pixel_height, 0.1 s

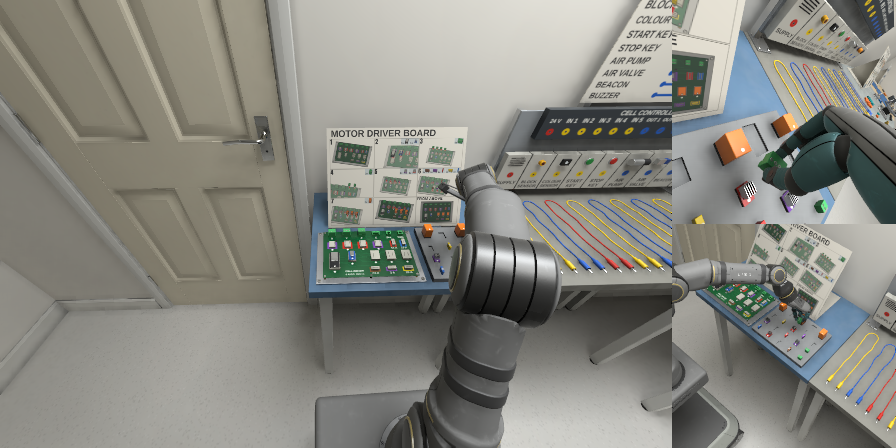R 382 471 507, 1 100 0, 90 -1 44, 3, tips 13 28 105, 13 51 105, 6 38 53. Base. Camera 550, 0 67 74, 100 0 0

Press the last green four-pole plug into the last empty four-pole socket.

R456224084500476501497t501511497i502489496m500500500 B500500500
